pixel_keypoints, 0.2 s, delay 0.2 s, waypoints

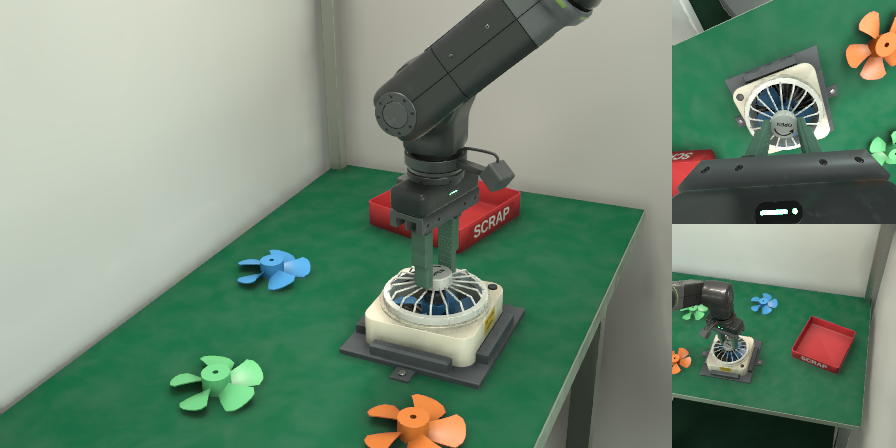R 118 54 1015, 5 90 43, -67 35 -66, 36. Camera 584, -5 -90 -43

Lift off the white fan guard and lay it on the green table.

R599428500616553501579582499
